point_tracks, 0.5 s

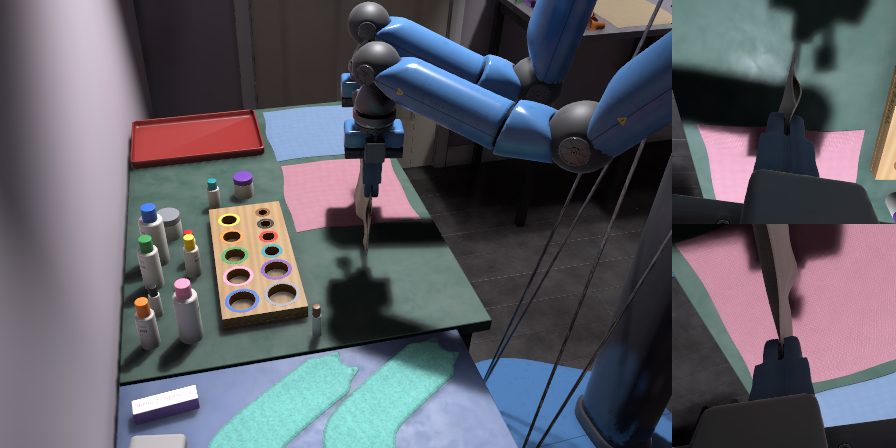R 57 -175 1271, 0 80 60, -100 2 -3, 2. L 61 -63 1120, -1 80 60, -100 1 -3, 2. Base. Camera 1565, 1 -80 -60
0: (366.0, 77.7, 1.199)
1: (369.6, 134.4, 1.271)
2: (358.3, 134.5, 1.271)
10: (372.8, 125.5, 1.047)
11: (363.5, 186.7, 1.119)
12: (376.3, 186.6, 1.120)
base: (0.000, 0.000, 0.000)

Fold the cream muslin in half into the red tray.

0: (366.5, 77.3, 1.200)
1: (369.4, 134.0, 1.272)
2: (359.3, 134.2, 1.271)
10: (373.4, 124.9, 1.048)
11: (364.5, 186.2, 1.120)
12: (376.3, 186.1, 1.120)
base: (0.004, -0.102, -0.290)
